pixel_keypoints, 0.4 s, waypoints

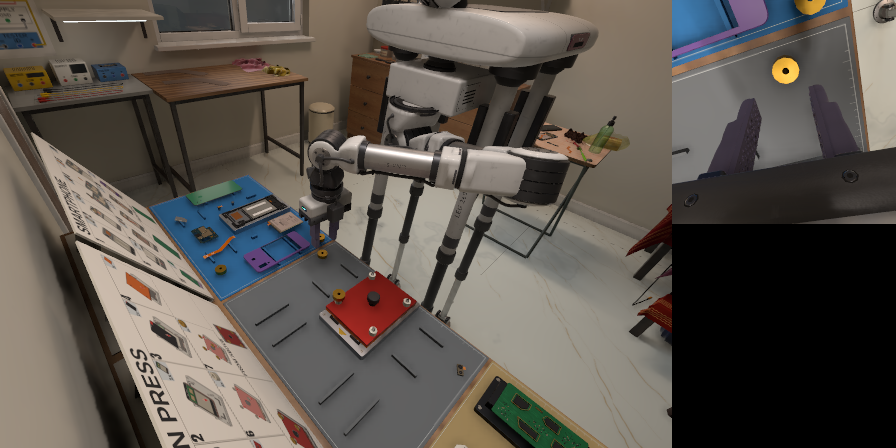R -28 33 748, -6 79 61, 79 -34 51, 40. Base. Camera 556, 7 -79 -61

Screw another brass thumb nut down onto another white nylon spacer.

R488466533477534529495520531 B500500500
